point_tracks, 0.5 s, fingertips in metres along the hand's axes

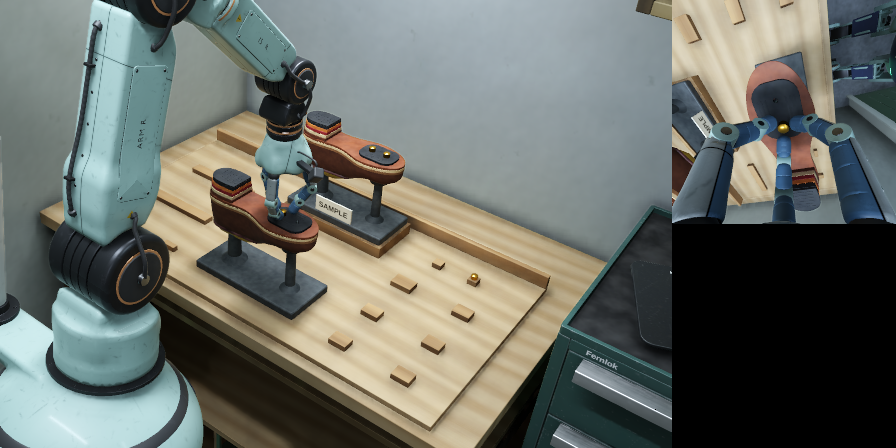R -94 -30 1370, -6 80 59, -99 4 -16, 19, tips 0 -18 146, 15 8 146, -15 9 147. Base. Camera 962, 7 -82 -57
0: (282.9, 147.3, 1.299)
1: (292.5, 205.7, 1.373)
2: (270.4, 206.5, 1.367)
3 thumb: (0.000, -0.018, 0.146)
4 index: (0.015, 0.008, 0.146)
5 middle: (-0.015, 0.009, 0.147)
base: (0.000, 0.000, 0.000)

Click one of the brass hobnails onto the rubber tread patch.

0: (283.1, 143.2, 1.294)
1: (293.3, 202.1, 1.369)
2: (269.8, 202.9, 1.362)
3 thumb: (0.000, -0.019, 0.146)
4 index: (0.016, 0.009, 0.146)
5 middle: (-0.016, 0.009, 0.147)
